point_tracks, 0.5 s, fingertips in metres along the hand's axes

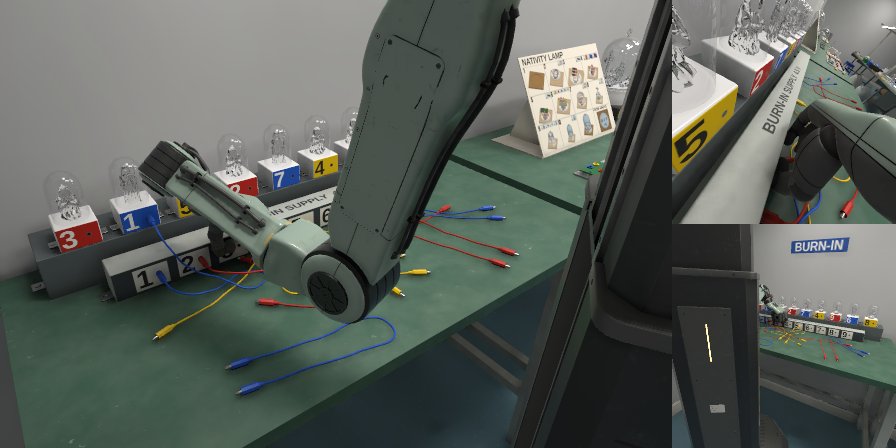R -185 51 946, -9 78 61, 84 -28 47, 13, tips 22 33 129, 24 79 130, 8 52 89, -13 49 80. Base. Camera 554, 0 -86 -51
0: (239.5, 199.3, 0.872)
1: (233.9, 251.1, 0.938)
2: (249.2, 246.1, 0.954)
3 thumb: (0.022, 0.033, 0.129)
4 index: (0.024, 0.079, 0.130)
5 middle: (0.008, 0.052, 0.089)
6 ring: (-0.013, 0.049, 0.080)
base: (0.000, 0.000, 0.000)

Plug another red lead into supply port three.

0: (247.0, 195.3, 0.838)
1: (241.0, 249.4, 0.904)
2: (256.3, 244.4, 0.919)
3 thumb: (0.022, 0.035, 0.129)
4 index: (0.024, 0.078, 0.130)
5 middle: (0.008, 0.052, 0.090)
6 ring: (-0.013, 0.048, 0.080)
